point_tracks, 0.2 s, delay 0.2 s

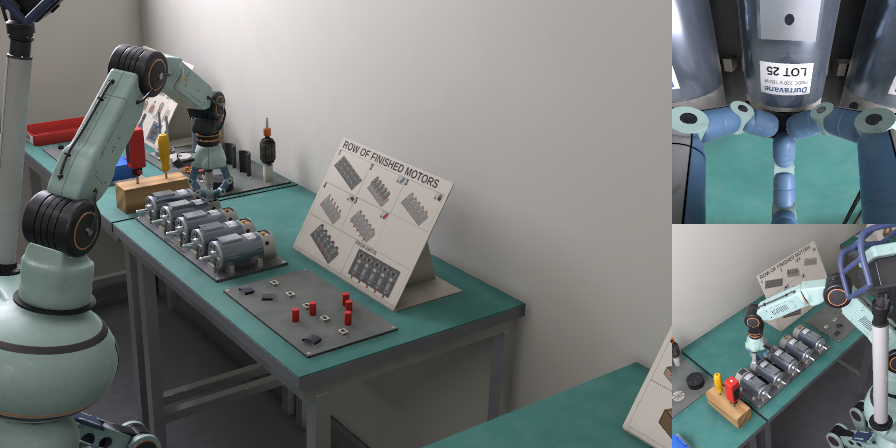R -326 -66 2504, -1 93 36, -10 -36 93, 8, tips 0 -14 130, 10 6 130, -9 5 129. Base. Camera 1722, 0 -93 -36
0: (207.9, 153.6, 2.461)
1: (209.5, 199.5, 2.491)
2: (209.7, 196.0, 2.517)
3: (0.000, -0.014, 0.130)
4: (0.010, 0.006, 0.130)
5: (-0.009, 0.005, 0.129)
base: (0.000, 0.000, 0.000)

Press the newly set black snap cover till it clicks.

0: (208.0, 158.8, 2.465)
1: (209.6, 205.3, 2.491)
2: (209.9, 200.3, 2.526)
3: (0.000, -0.016, 0.134)
4: (0.015, 0.009, 0.134)
5: (-0.016, 0.009, 0.134)
